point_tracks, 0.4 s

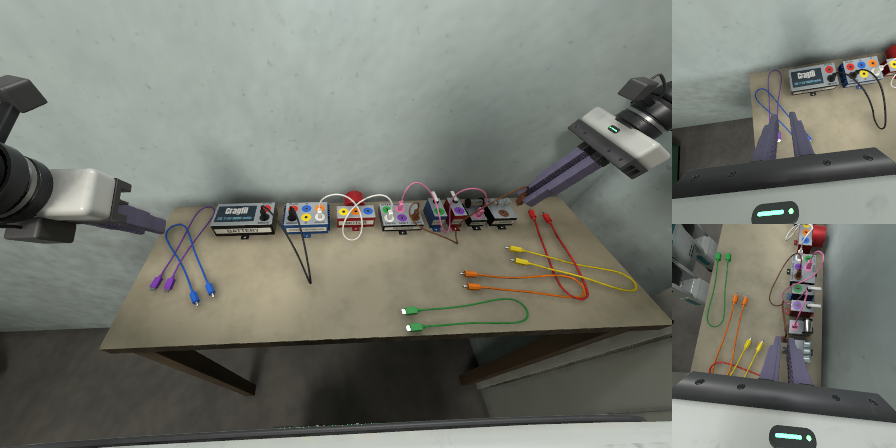R 399 -57 504, -47 58 66, 1 -75 67, 12. L -304 3 394, -3 21 98, 100 -2 3, 21. Base. Head -2 50. Camera 1339, 0 -65 -76
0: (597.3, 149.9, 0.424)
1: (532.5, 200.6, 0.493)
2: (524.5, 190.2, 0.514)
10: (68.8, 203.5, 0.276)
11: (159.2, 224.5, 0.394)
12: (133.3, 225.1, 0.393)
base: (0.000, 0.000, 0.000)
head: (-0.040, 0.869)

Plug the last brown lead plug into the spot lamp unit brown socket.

0: (577.2, 155.9, 0.474)
1: (520.1, 200.2, 0.543)
2: (515.2, 194.1, 0.557)
10: (69.0, 204.0, 0.277)
11: (159.3, 224.9, 0.394)
12: (133.5, 225.5, 0.393)
